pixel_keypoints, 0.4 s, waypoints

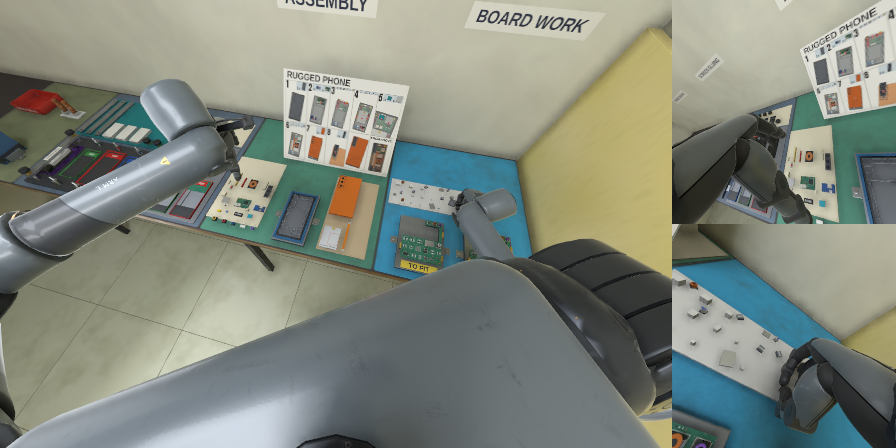R 426 -43 779, 2 48 88, 38 -81 44, 0, tips 17 37 107, 25 55 108, 6 44 73, -13 40 65. L -253 -164 554, 0 48 88, 34 83 -45, 96, tips 17 13 122, 29 -106 123, 6 -107 125, -18 -107 121. Base. Camera 676, 0 -48 -88

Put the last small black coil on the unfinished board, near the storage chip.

R642445479622481482623474482t501504499i500497499m500500495r500500496 L374334500 B500500500
